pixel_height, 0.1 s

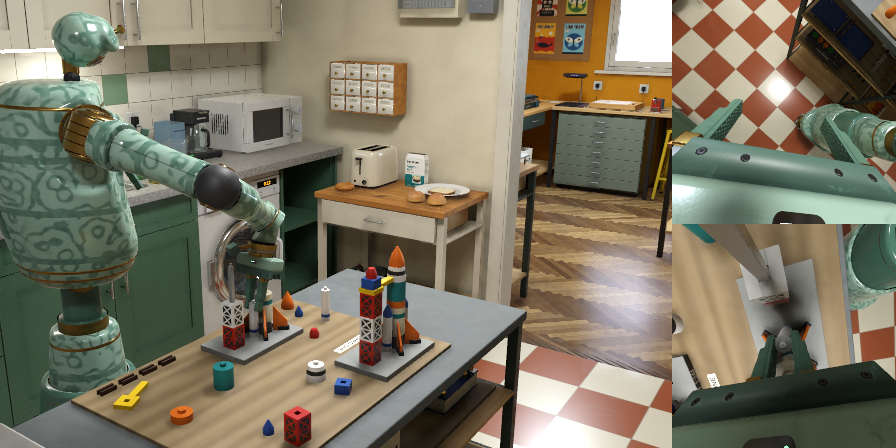R -198 657 1605, -15 97 -21, -82 0 58, 20. L -609 489 2229, 50 87 -4, -8 0 -100, 110. Base. Camera 759, 0 27 96, 100 0 0

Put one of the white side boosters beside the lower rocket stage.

R253305101500500500513 L144180271 B500500500
